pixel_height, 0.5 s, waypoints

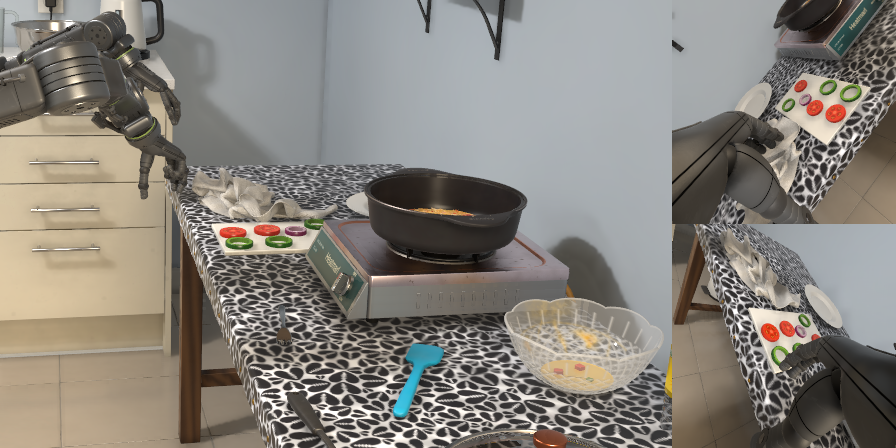R -298 531 1923, 0 100 -1, 64 0 77, 66, tips 13 0 104, 20 79 106, 5 79 105, -9 34 55, -18 33 50. L -364 457 2207, 0 100 0, -100 0 1, 81, tips 13 10 103, 18 -89 104, 3 -90 105, -11 -90 102, -24 -88 86. Base. Camera 682, 1 29 96, 100 -5 0

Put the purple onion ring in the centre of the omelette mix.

R151193135501470500501t500500500i500500500m500500500r500499500l500500500 L150118225
